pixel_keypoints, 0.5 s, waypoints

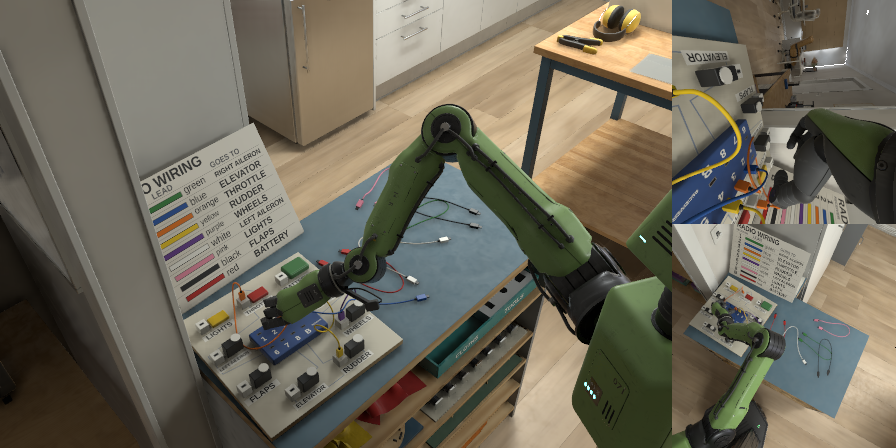R -120 175 1257, -57 20 80, -68 44 -59, 21, tips 17 23 107, 16 74 108, 7 44 74, -10 40 66. Base. Camera 1941, -4 -75 -66

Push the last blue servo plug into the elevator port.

R468622501443624499432636504t501505499i503486498m500500500r500500500 B476500494
